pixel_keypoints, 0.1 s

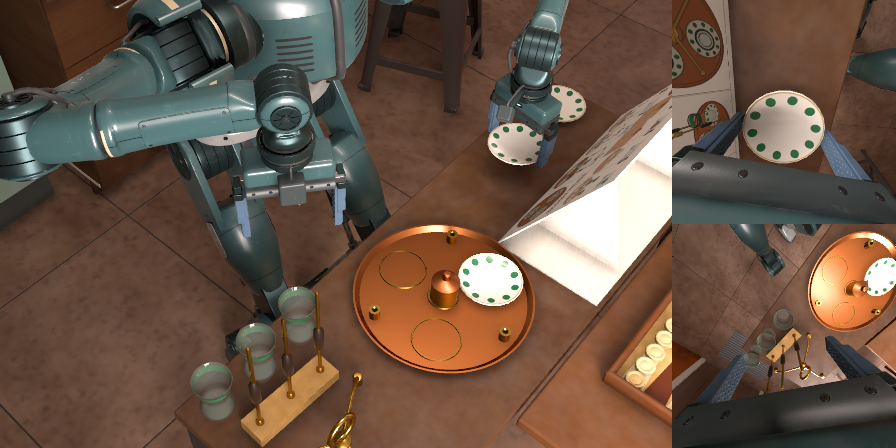R -58 -6 1096, 1 65 76, 99 -13 10, 110. L 323 -146 1491, 1 63 78, -65 -59 48, 105. Base. Camera 1119, -1 -64 -77

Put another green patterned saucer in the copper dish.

R451395500 L685319468645370468702422472 B500500500
